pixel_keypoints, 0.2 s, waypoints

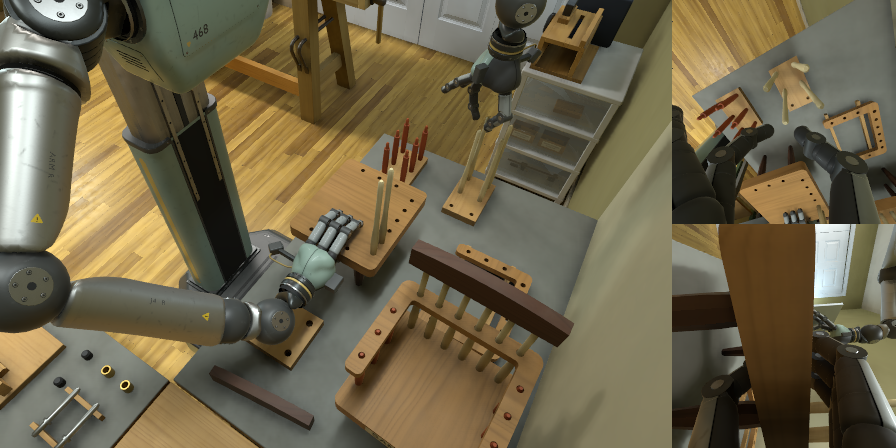R 21 7 868, 55 -67 50, -2 -61 -79, 20, tips 0 -19 145, 23 18 146, 0 18 146, -23 18 146. L 296 -213 905, 0 61 79, 44 71 -55, 22, tips 0 21 145, 23 -102 129, 0 -19 146, -23 -102 129. Base. Camera 823, 0 -61 -79

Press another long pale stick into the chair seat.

R473573505509512499509500513t500526488i500479491m500480491r500480492 L662265505652354502638333506t500500500i500500500m500500500r500500500 B500500500
